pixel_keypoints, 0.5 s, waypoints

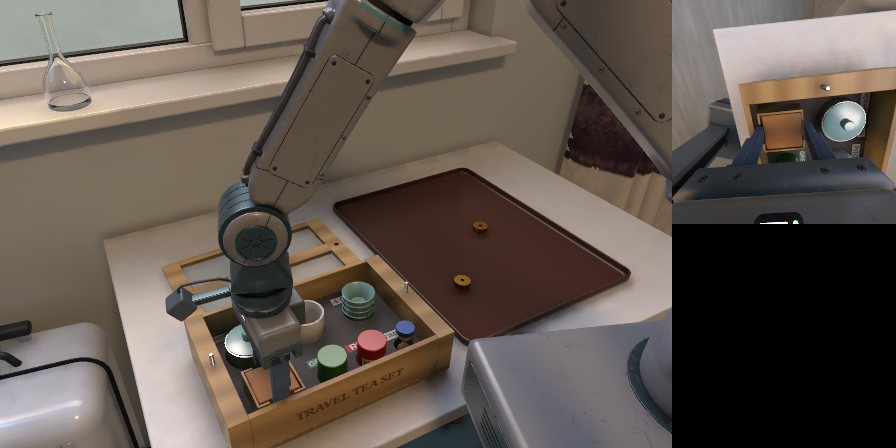R -81 185 658, 1 84 55, -45 -49 75, 57. Base. Camera 594, -1 -84 -55

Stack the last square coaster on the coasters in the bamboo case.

R425598488445741492424680487 B500500500
